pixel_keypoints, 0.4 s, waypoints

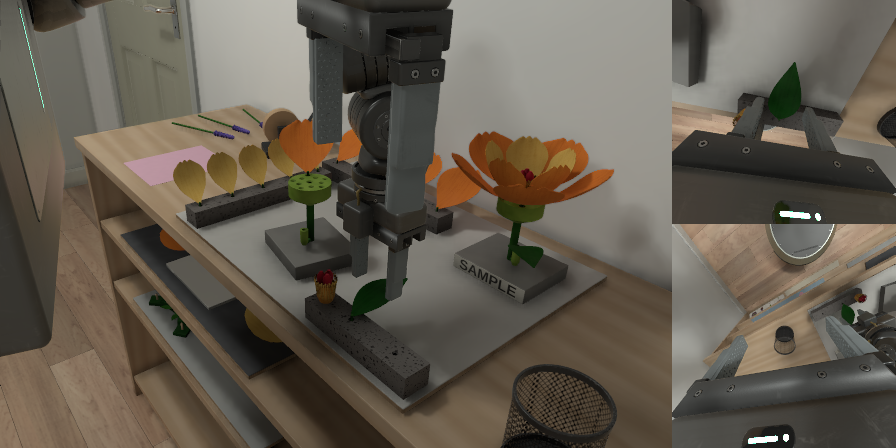R 16 -45 358, -1 88 47, -37 -44 82, 110. L 52 69 708, -1 88 47, 62 38 -69, 55. Base. Camera 1371, 1 -88 -47

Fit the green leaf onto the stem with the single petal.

R530112500 L542480519558623518520584517 B500500500
